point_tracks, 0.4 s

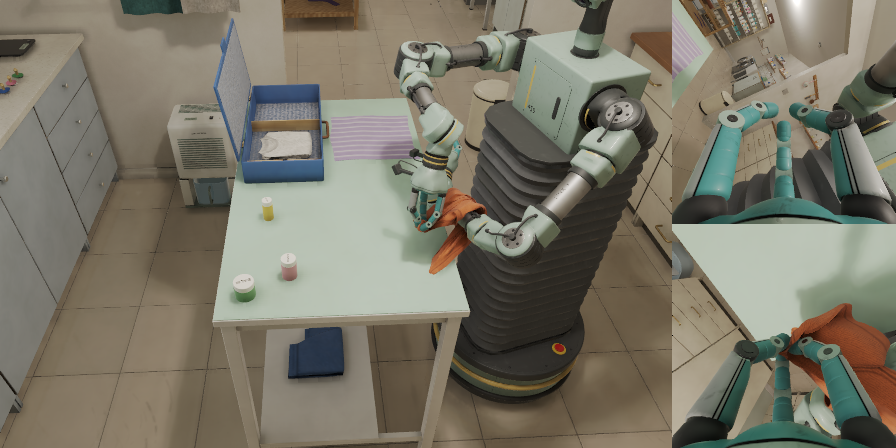R 208 -3 1347, -17 91 39, 85 -6 52, 1, tips 0 0 145, -2 13 144, -12 4 149. L 325 -268 1609, 17 -81 55, -21 -58 -79, 16, tips 0 16 147, 14 -8 147, -13 -8 146. Base. Camera 1855, -1 -75 -66
0: (429.8, 176.6, 1.300)
1: (414.9, 222.0, 1.341)
2: (421.5, 221.5, 1.352)
3: (0.000, 0.000, 0.145)
4: (-0.002, 0.013, 0.144)
5: (-0.012, 0.004, 0.149)
10: (441.3, 163.5, 1.543)
11: (443.4, 129.0, 1.595)
12: (443.9, 137.4, 1.623)
13: (0.000, 0.016, 0.147)
14: (0.014, -0.008, 0.147)
15: (-0.013, -0.008, 0.146)
base: (0.000, 0.000, 0.000)

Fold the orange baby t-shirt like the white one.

0: (430.9, 175.8, 1.303)
1: (408.6, 221.4, 1.332)
2: (429.2, 220.1, 1.367)
3: (0.000, 0.027, 0.123)
4: (-0.028, -0.016, 0.112)
5: (0.031, -0.018, 0.109)
10: (443.6, 162.0, 1.547)
11: (445.6, 127.7, 1.600)
12: (446.1, 136.1, 1.628)
15: (-0.014, -0.008, 0.146)
